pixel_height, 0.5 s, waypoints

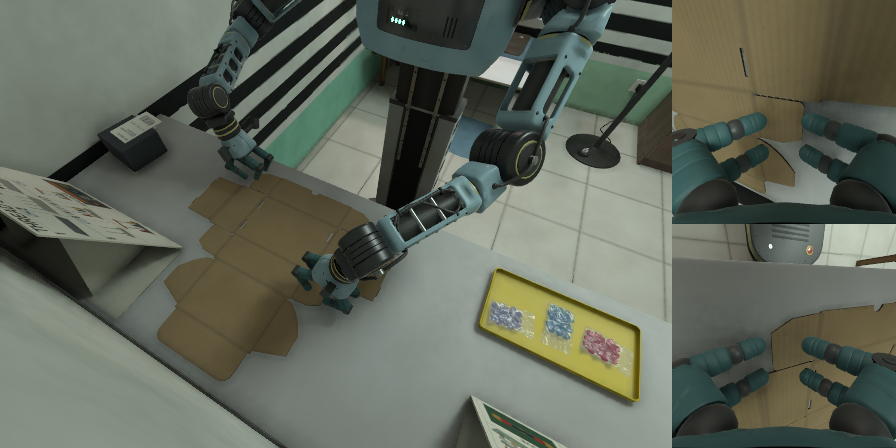R -214 638 598, 33 93 -18, 81 -38 -44, 30, tips 19 -23 109, 19 23 109, -19 23 109, -19 -23 109. L -41 635 274, -38 92 11, 79 38 -48, 29, tips 19 23 109, 19 -23 109, -19 -23 109, -19 23 109. Base. Camera 653, -1 82 57, 100 1 0

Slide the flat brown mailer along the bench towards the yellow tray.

R260183000500500500499t500500500i500500500m500500500r500500500 L318287001499500501501t500500500i500500499m500500499r500500500 B500500500
